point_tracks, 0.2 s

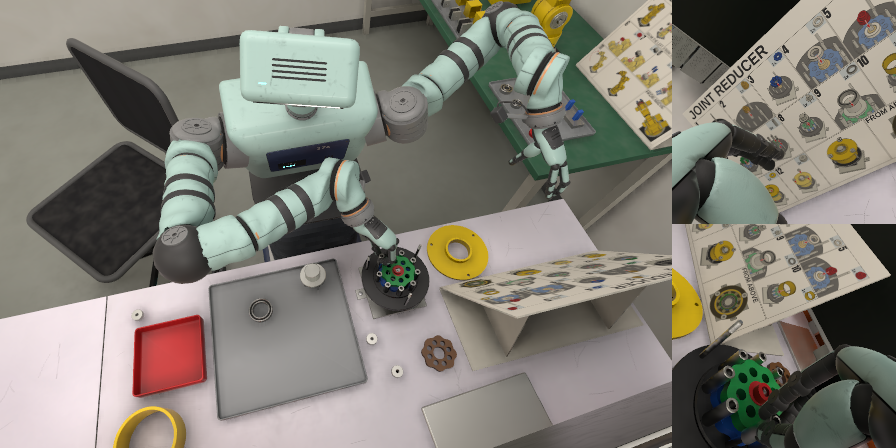R 96 66 772, 4 60 80, 77 49 -41, 1, tips 15 32 104, 21 45 106, 5 46 105. L 397 -95 741, -1 50 86, -56 -72 41, 81, tips 13 10 103, 18 -89 104, 3 -90 105. Base. Camera 832, 1 -50 -86
0: (383.8, 219.7, 0.676)
1: (376.1, 251.5, 0.776)
2: (384.3, 256.8, 0.768)
3: (0.015, 0.032, 0.104)
4: (0.021, 0.045, 0.106)
5: (0.005, 0.046, 0.105)
10: (563.2, 134.1, 0.637)
11: (511.9, 160.3, 0.762)
12: (550.7, 193.3, 0.720)
13: (0.013, 0.010, 0.103)
14: (0.018, -0.089, 0.104)
15: (0.003, -0.090, 0.105)
base: (0.000, 0.000, 0.000)

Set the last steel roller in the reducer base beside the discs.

0: (383.8, 220.5, 0.678)
1: (376.4, 252.3, 0.778)
2: (384.1, 257.2, 0.770)
3: (0.014, 0.044, 0.100)
4: (0.018, 0.037, 0.103)
5: (0.005, 0.038, 0.102)
10: (563.1, 134.0, 0.637)
11: (511.8, 160.2, 0.762)
12: (550.6, 193.3, 0.720)
